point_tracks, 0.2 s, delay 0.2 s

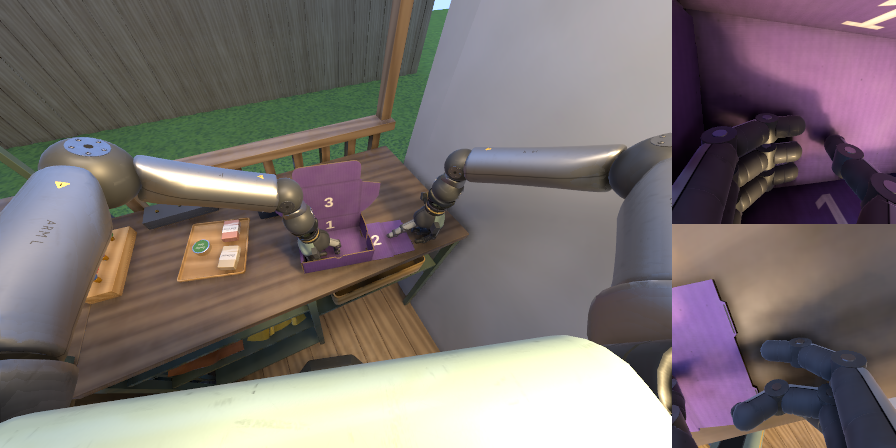R 283 44 785, -7 60 79, 100 -1 9, 59, tips 0 -98 130, 23 -8 133, 0 -22 98, -23 -8 133. L -41 101 734, 20 49 85, 95 -29 -6, 21, tips 0 46 147, 23 7 135, 0 7 134, -23 7 136. Base. Head -7 53. Camera 656, 0 -60 -80
0: (429.5, 213.7, 0.689)
1: (404.9, 235.7, 0.781)
2: (426.6, 235.4, 0.788)
3: (0.000, -0.098, 0.130)
4: (0.023, -0.008, 0.133)
5: (0.000, -0.022, 0.098)
6: (-0.023, -0.008, 0.133)
10: (311.7, 237.7, 0.632)
11: (328.3, 251.9, 0.732)
12: (316.4, 255.5, 0.735)
13: (0.000, 0.046, 0.147)
14: (0.023, 0.007, 0.135)
15: (0.000, 0.007, 0.134)
16: (-0.023, 0.007, 0.136)
base: (0.000, 0.000, 0.000)
head: (-0.125, 0.925)

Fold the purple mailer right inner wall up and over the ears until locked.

0: (426.2, 213.5, 0.687)
1: (401.9, 235.6, 0.779)
2: (423.8, 235.3, 0.786)
3: (0.000, -0.099, 0.130)
4: (0.023, -0.002, 0.138)
6: (-0.023, -0.002, 0.138)
10: (312.9, 239.7, 0.641)
11: (325.4, 254.6, 0.743)
12: (317.8, 256.7, 0.743)
13: (0.000, 0.039, 0.147)
15: (0.000, 0.008, 0.134)
16: (-0.023, 0.004, 0.138)
head: (-0.127, 0.927)
